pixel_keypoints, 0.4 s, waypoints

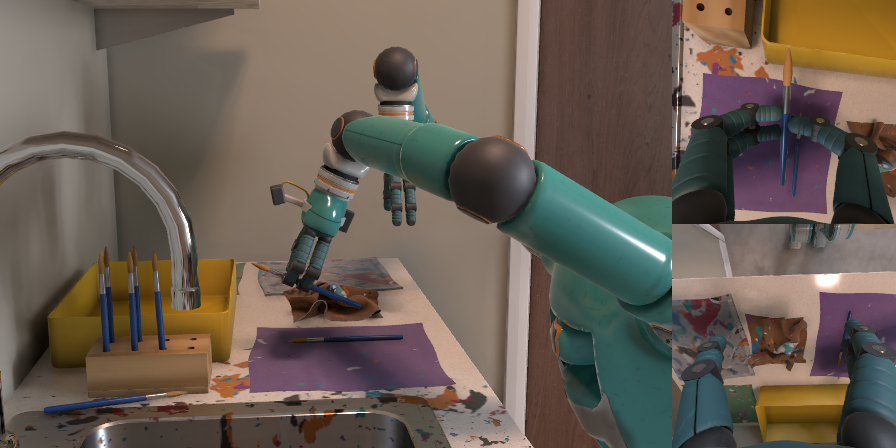R 102 -25 1407, 1 98 18, 11 18 -98, 126, tips 0 -75 146, 12 74 147, -12 74 147. L -65 87 1200, -40 90 18, -13 -25 96, 5, tips 0 13 129, 12 -9 130, -12 -9 131. Base. Camera 412, -1 -98 -18

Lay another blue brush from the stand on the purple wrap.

R558371500 L491499511475609518476617522t500498499i500502499m500502499 B500500500
